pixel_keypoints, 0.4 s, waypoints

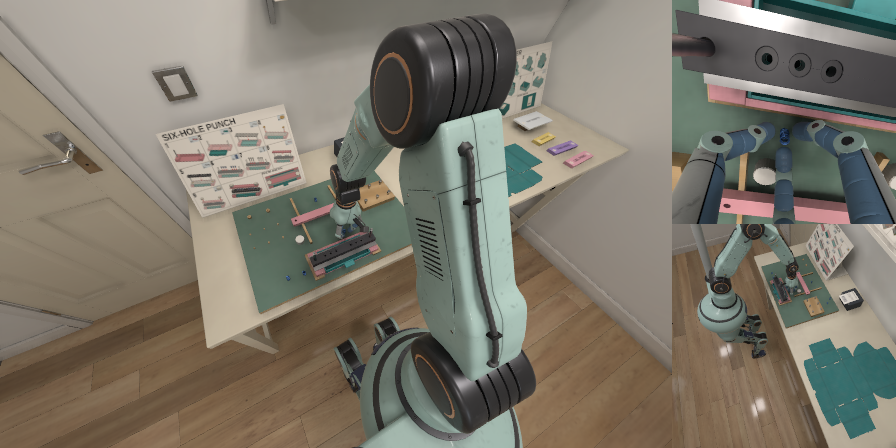R 29 20 774, 0 56 83, -99 8 -6, 22, tips 0 -19 147, 16 9 147, -17 9 147. Base. Head -26 56. Camera 1469, 0 -56 -83

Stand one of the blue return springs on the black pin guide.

R509475500511506499503508501t500510500i493496500m507496500 B500500500
